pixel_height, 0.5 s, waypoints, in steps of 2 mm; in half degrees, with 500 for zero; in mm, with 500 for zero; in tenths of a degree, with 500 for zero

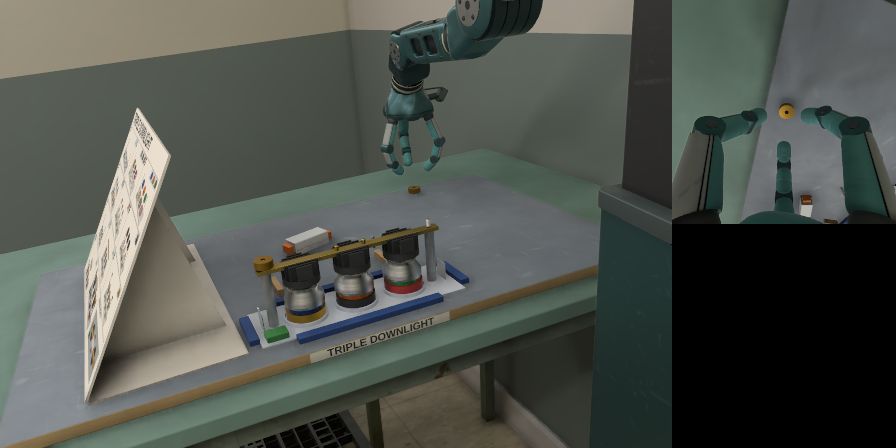R 113 322 1123, 0 100 0, 11 0 -99, 47, tips 0 -32 152, 27 16 152, -28 16 152. Base. Camera 1219, -4 36 93, 99 11 0

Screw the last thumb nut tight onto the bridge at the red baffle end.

R412179432500501500492t500506500i497498500m505497500 B500500500
